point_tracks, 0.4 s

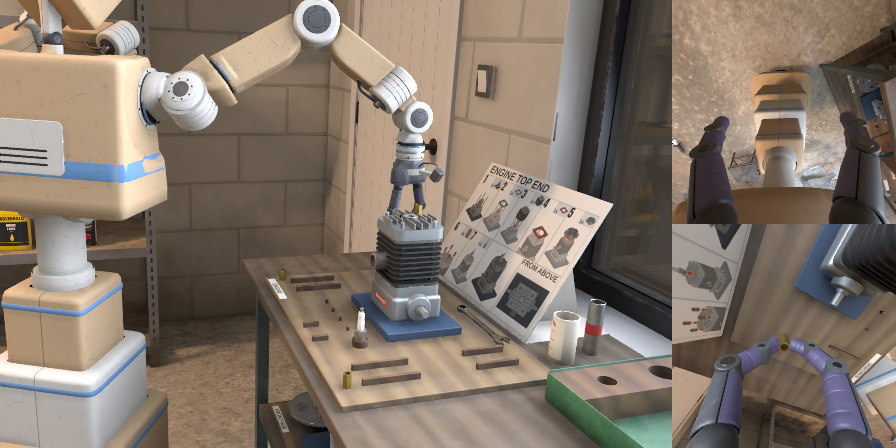R 150 4 1422, -3 96 27, -75 16 -64, 7, tips 0 -12 146, 0 12 146. L -503 -142 1625, -4 96 26, 98 9 -15, 126, tips 0 75 146, 0 -74 147. Base. Camera 529, 4 -96 -27
0: (407.7, 170.1, 1.389)
1: (408.6, 223.7, 1.431)
2: (399.9, 225.7, 1.413)
3: (0.000, -0.012, 0.146)
4: (0.000, 0.012, 0.146)
10: (129.6, 116.4, 1.593)
11: (159.4, 167.5, 1.614)
12: (104.0, 163.2, 1.636)
13: (0.000, 0.075, 0.146)
14: (0.000, -0.074, 0.147)
base: (0.000, 0.000, 0.000)

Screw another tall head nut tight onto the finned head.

0: (401.6, 133.1, 1.300)
1: (397.0, 191.2, 1.341)
2: (398.3, 193.4, 1.322)
3: (0.000, 0.001, 0.140)
4: (0.000, -0.006, 0.138)
10: (129.6, 116.4, 1.593)
11: (159.5, 167.4, 1.614)
12: (104.0, 163.2, 1.636)
